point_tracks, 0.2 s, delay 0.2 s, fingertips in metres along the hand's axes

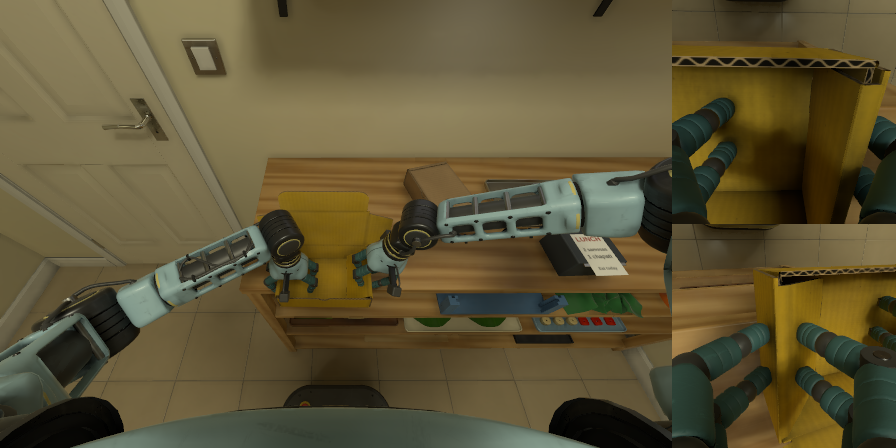R 75 124 627, -32 56 77, -95 -19 -25, 16, tips 18 -17 130, 19 16 130, -19 16 129, -19 -17 130. L -106 145 663, -3 58 81, -100 -2 -3, 69, tips 18 43 131, 19 -42 131, -19 -45 131, -19 43 131. Base. Head 0 54. Camera 1501, 0 -58 -81
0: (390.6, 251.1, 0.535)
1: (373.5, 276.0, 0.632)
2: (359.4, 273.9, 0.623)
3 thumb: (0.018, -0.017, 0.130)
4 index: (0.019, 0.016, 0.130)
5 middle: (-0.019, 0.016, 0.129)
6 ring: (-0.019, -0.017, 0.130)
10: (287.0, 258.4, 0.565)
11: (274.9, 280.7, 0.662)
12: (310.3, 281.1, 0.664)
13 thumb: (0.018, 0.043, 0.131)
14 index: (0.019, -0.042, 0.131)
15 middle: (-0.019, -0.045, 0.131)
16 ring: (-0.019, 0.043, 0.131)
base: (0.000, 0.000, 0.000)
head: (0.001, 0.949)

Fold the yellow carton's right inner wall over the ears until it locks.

0: (371.2, 252.0, 0.542)
1: (372.1, 276.9, 0.639)
2: (355.0, 276.6, 0.638)
3 thumb: (0.018, -0.019, 0.130)
4 index: (0.019, 0.018, 0.131)
5 middle: (-0.019, 0.020, 0.130)
6 ring: (-0.019, -0.020, 0.131)
10: (288.8, 260.9, 0.571)
11: (273.0, 282.3, 0.666)
12: (312.1, 283.2, 0.671)
14 index: (0.019, -0.051, 0.132)
15 middle: (-0.019, -0.041, 0.132)
